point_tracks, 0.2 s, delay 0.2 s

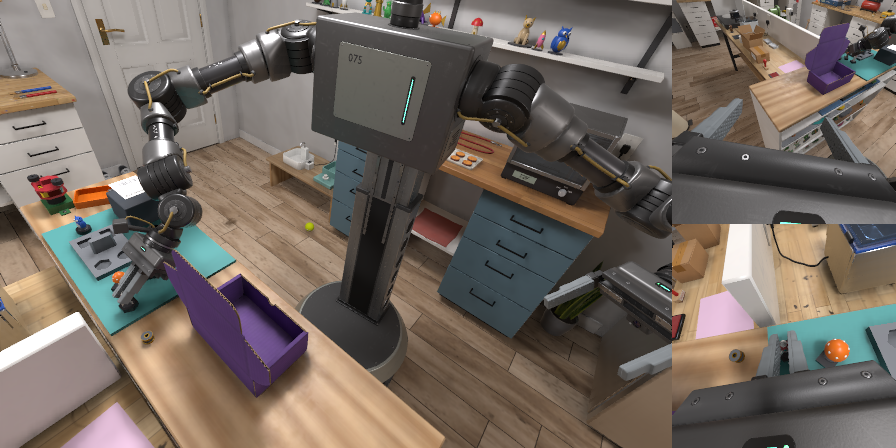R -442 148 666, -54 84 -9, -78 -45 43, 12. L 343 146 437, -91 41 2, -20 -49 85, 110. Base. Camera 1510, 9 -77 -63
0: (156.1, 245.3, 0.677)
1: (125.9, 298.4, 0.659)
2: (118.3, 289.9, 0.673)
10: (668.7, 294.1, 0.435)
11: (549.9, 297.1, 0.492)
12: (633.9, 372.2, 0.382)
base: (0.000, 0.000, 0.000)

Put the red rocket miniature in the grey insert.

0: (118.0, 240.9, 0.656)
1: (84.8, 294.7, 0.639)
2: (78.9, 286.6, 0.652)
10: (668.8, 294.0, 0.435)
11: (549.9, 297.1, 0.492)
12: (634.0, 372.1, 0.382)
